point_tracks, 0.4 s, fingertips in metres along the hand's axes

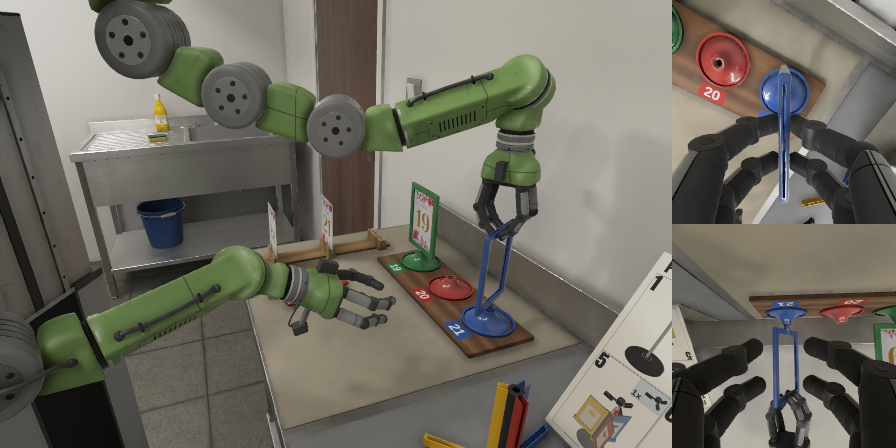R 75 137 742, 88 25 42, -31 -37 87, 33, tips 18 -24 146, 18 24 146, -18 24 147, -18 -24 146. L 306 9 776, 2 92 40, 71 27 -65, 3, tips 19 9 146, 18 -10 146, -18 -9 146, -18 10 146. Base. Camera 541, -2 -92 -40
0: (316.5, 288.3, 0.692)
1: (383.4, 308.9, 0.719)
2: (371.5, 293.0, 0.765)
3 thumb: (0.018, -0.024, 0.146)
4 index: (0.018, 0.024, 0.146)
5 middle: (-0.018, 0.024, 0.147)
6 ring: (-0.018, -0.024, 0.146)
10: (510.3, 164.5, 0.728)
11: (506.6, 229.4, 0.768)
12: (494.7, 226.0, 0.783)
13 thumb: (0.019, 0.009, 0.146)
14 index: (0.018, -0.010, 0.146)
15 middle: (-0.018, -0.009, 0.146)
16 ring: (-0.018, 0.010, 0.146)
base: (0.000, 0.000, 0.000)

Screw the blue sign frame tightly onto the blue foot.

0: (316.8, 288.4, 0.692)
1: (383.6, 309.0, 0.719)
2: (371.7, 293.1, 0.765)
4 index: (0.018, 0.025, 0.146)
10: (510.3, 162.5, 0.727)
11: (507.9, 228.0, 0.766)
12: (493.2, 223.9, 0.784)
13 thumb: (0.019, 0.012, 0.146)
14 index: (0.018, -0.012, 0.146)
15 middle: (-0.018, -0.011, 0.147)
16 ring: (-0.018, 0.011, 0.147)
